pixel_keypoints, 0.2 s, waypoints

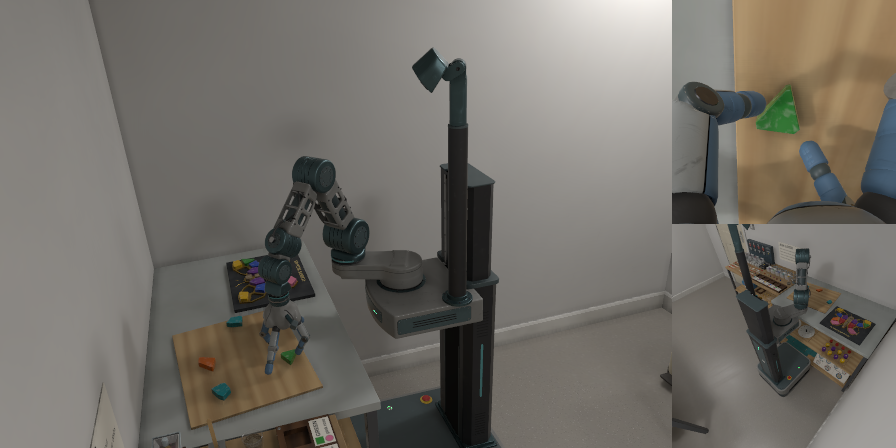R -146 362 1659, 8 91 41, -95 -5 31, 52, tips 0 -35 158, 124 0 138, 0 36 158, -124 0 138. Base. Camera 1042, -8 -91 -41

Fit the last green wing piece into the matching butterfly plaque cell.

R446638505459691507442688503t500510500i500500501m500490500r500500500 B500500500
